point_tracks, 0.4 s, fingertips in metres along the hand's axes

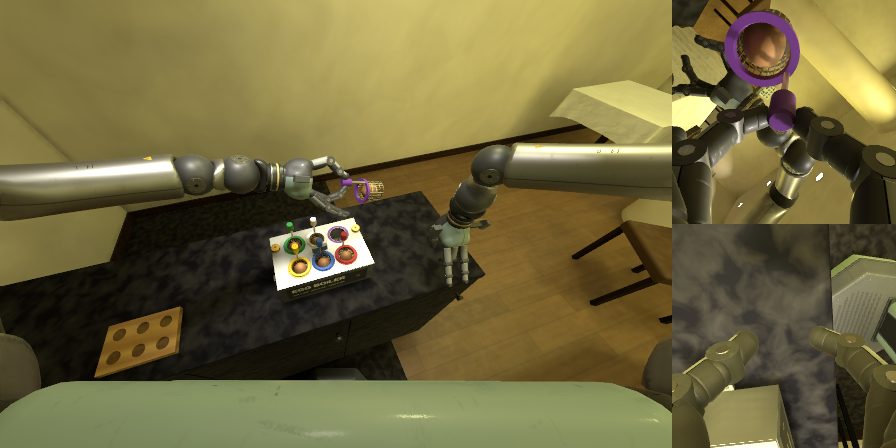R 304 81 668, 2 62 78, 20 77 -61, 34, tips 0 -27 145, 23 101 130, 0 25 147, -23 101 131. L 17 -104 552, 91 -1 41, 7 -98 -19, 11, tips 0 13 143, 23 -77 145, 0 -15 145, -23 -78 145. Base. Head 0 52. Camera 1613, 0 -62 -79
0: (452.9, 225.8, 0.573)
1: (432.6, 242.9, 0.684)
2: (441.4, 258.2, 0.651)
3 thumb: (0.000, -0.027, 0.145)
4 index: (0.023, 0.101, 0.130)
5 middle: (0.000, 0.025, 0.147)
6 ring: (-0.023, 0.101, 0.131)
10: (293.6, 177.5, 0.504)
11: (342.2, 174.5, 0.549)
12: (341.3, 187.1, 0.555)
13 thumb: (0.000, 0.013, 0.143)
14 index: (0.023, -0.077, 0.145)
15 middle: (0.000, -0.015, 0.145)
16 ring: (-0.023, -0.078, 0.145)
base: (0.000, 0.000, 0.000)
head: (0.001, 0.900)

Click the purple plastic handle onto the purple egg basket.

0: (452.9, 225.8, 0.574)
1: (432.5, 242.8, 0.684)
2: (441.4, 258.2, 0.651)
4 index: (0.023, 0.103, 0.129)
6 ring: (-0.023, 0.103, 0.129)
10: (290.2, 184.3, 0.516)
11: (339.2, 176.3, 0.548)
12: (339.6, 184.6, 0.553)
13 thumb: (0.000, -0.017, 0.125)
14 index: (0.023, -0.078, 0.145)
15 middle: (0.000, 0.031, 0.111)
head: (-0.001, 0.900)
